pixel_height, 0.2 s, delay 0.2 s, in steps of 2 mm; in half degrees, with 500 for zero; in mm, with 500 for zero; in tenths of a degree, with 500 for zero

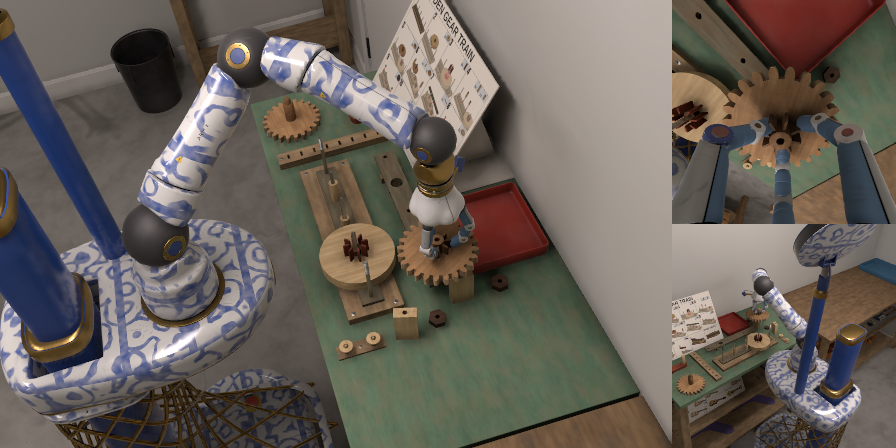R 41 1107 894, 1 100 0, 52 0 -85, 28, tips 0 -21 145, 22 12 146, -18 9 145. Base. Camera 2092, -10 75 65, 99 13 0

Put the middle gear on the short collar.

R394211501500487502485t500522488i468482479m529485480 B500500500
